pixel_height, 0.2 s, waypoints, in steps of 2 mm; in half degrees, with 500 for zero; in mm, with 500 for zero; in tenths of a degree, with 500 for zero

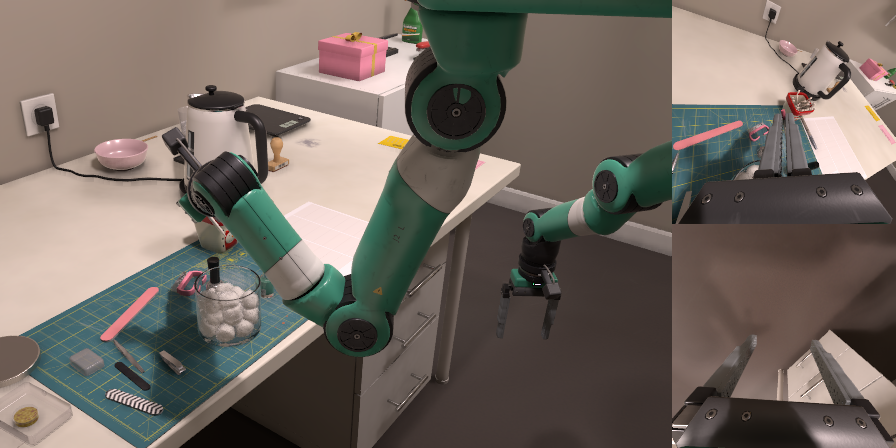R 405 803 1078, 0 100 0, -100 0 -1, 80. L -197 444 909, -32 48 82, 67 -50 56, 4. Base. Camera 1384, 2 47 88, 100 -3 0

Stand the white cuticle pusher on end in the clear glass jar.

R522331290 L207196475496519531496 B500500500
